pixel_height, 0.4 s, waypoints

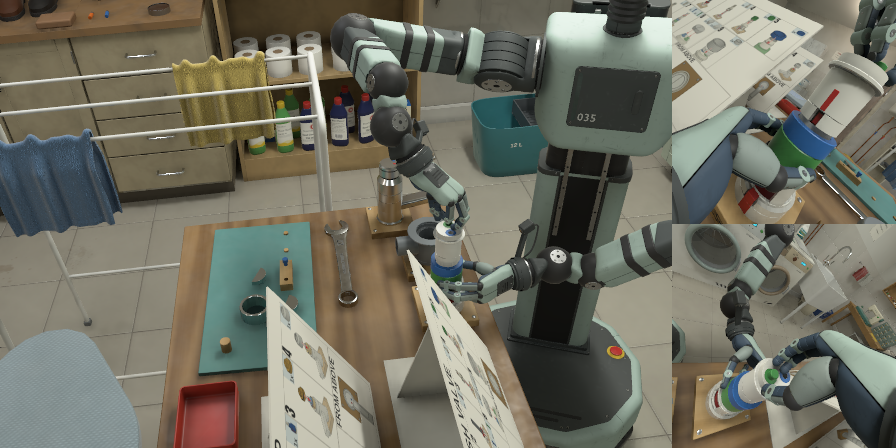R 158 732 924, 8 100 5, 78 -3 -63, 23, tips 13 21 104, 20 57 105, 5 57 105, -9 34 54. L 166 858 911, -91 8 40, 41 2 91, 52, tips 16 -8 105, 20 -73 107, 6 -72 105, -9 -37 47. Base. Camera 950, -3 62 78, 100 6 0

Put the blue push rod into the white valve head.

R446213228500500500497t500502500i500500500m500499500r500500501 L447278083501500498485t500461488i498511500m498523494r500500500 B500500500
